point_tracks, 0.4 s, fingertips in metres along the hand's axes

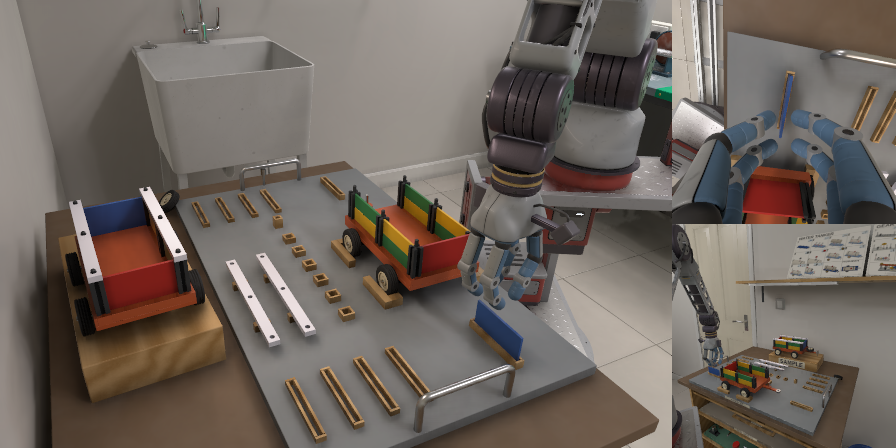R 214 86 757, -1 88 48, -81 28 -52, 15, tips 18 -16 147, 18 16 147, -18 16 147, -18 -16 147. Base. Camera 546, 1 -87 -48
0: (509.9, 207.2, 0.699)
1: (504.0, 282.7, 0.766)
2: (486.5, 291.6, 0.748)
3 thumb: (0.018, -0.016, 0.147)
4 index: (0.018, 0.016, 0.147)
5 middle: (-0.018, 0.016, 0.147)
6 ring: (-0.018, -0.016, 0.147)
base: (0.000, 0.000, 0.000)

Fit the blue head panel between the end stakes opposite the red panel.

0: (516.4, 222.7, 0.694)
1: (511.9, 298.9, 0.759)
2: (490.6, 305.4, 0.745)
6 ring: (-0.018, -0.016, 0.146)
